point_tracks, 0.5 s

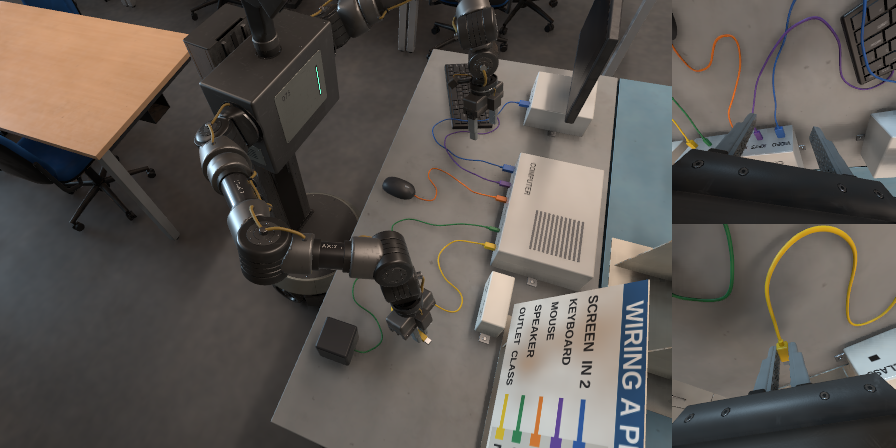R 197 257 949, 34 68 65, 67 -66 34, 14. L 422 -277 1156, 26 66 71, 75 -60 28, 75. Base. Camera 1868, -10 -52 -85
0: (407.6, 304.4, 0.871)
1: (414.4, 337.8, 0.943)
2: (423.1, 327.1, 0.955)
10: (482.3, 89.1, 1.071)
11: (493.1, 117.7, 1.169)
12: (471.7, 135.4, 1.142)
base: (0.000, 0.000, 0.000)

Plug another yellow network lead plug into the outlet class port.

0: (436.9, 275.1, 0.905)
1: (446.8, 303.1, 0.985)
2: (449.0, 295.9, 0.994)
